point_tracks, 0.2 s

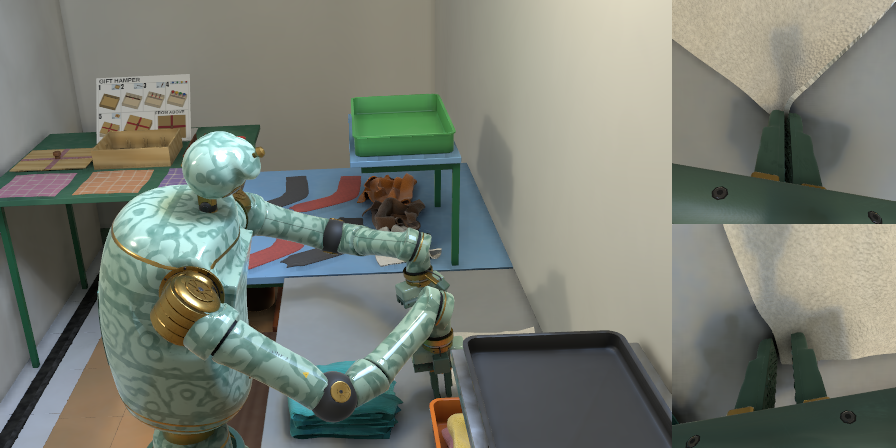R 227 358 1693, 14 90 41, 99 -15 -2, 14. L 218 241 1907, 18 90 39, -92 30 -27, 2. Base. Camera 1027, -5 -92 -40
0: (436.5, 343.4, 1.644)
1: (433.5, 391.6, 1.693)
2: (449.4, 389.3, 1.693)
10: (418.5, 279.6, 1.860)
11: (421.3, 324.7, 1.904)
12: (429.6, 321.6, 1.910)
base: (0.000, 0.000, 0.000)

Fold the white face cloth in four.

0: (437.4, 344.5, 1.645)
1: (435.3, 392.6, 1.694)
2: (449.2, 390.6, 1.694)
10: (418.7, 279.6, 1.860)
11: (422.0, 324.6, 1.905)
12: (429.4, 321.8, 1.910)
